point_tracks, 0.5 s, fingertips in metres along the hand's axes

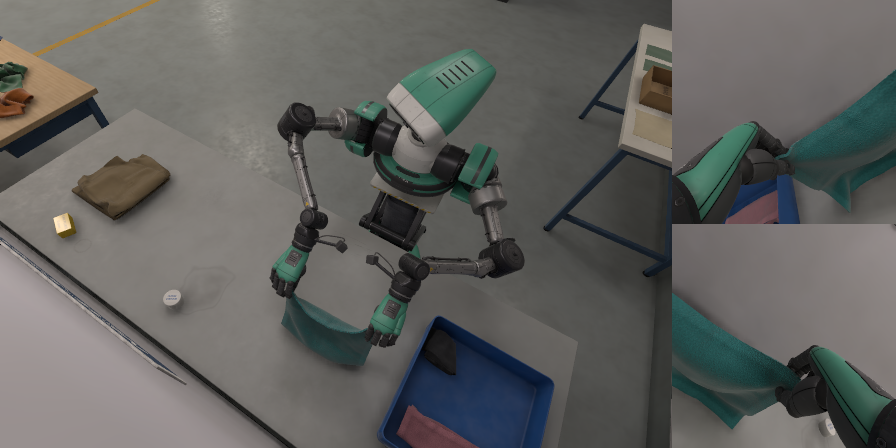R -129 191 976, -18 73 66, -47 53 -71, 0, tips 16 44 122, 21 58 125, 4 56 124, -13 54 122, -27 56 110. L 96 297 906, -18 74 65, 46 -52 72, 0, tips 17 -42 126, 23 -56 127, 4 -47 126, -13 -46 121, -28 -49 110. Base. Camera 1161, 5 -57 -82
0: (293.8, 262.6, 0.897)
1: (291.6, 287.7, 0.983)
2: (287.7, 292.4, 0.969)
3 thumb: (0.016, 0.044, 0.122)
4 index: (0.021, 0.058, 0.125)
5 middle: (0.004, 0.056, 0.124)
6 ring: (-0.013, 0.054, 0.122)
7 little: (-0.027, 0.056, 0.110)
10: (383.9, 309.3, 0.828)
11: (372.8, 332.7, 0.913)
12: (369.9, 338.4, 0.899)
13 thumb: (0.017, -0.042, 0.126)
14 index: (0.023, -0.056, 0.127)
15 middle: (0.004, -0.047, 0.126)
16 ring: (-0.013, -0.046, 0.121)
17 little: (-0.028, -0.049, 0.110)
base: (0.000, 0.000, 0.000)

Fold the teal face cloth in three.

0: (294.3, 262.4, 0.898)
1: (292.0, 287.5, 0.984)
2: (288.0, 292.2, 0.970)
3 thumb: (0.018, 0.056, 0.117)
4 index: (0.020, 0.050, 0.122)
5 middle: (0.005, 0.053, 0.123)
7 little: (-0.027, 0.057, 0.110)
10: (384.0, 309.3, 0.830)
11: (372.9, 332.4, 0.915)
12: (370.0, 338.1, 0.901)
13 thumb: (0.017, -0.069, 0.116)
14 index: (0.020, -0.037, 0.120)
15 middle: (0.004, -0.041, 0.122)
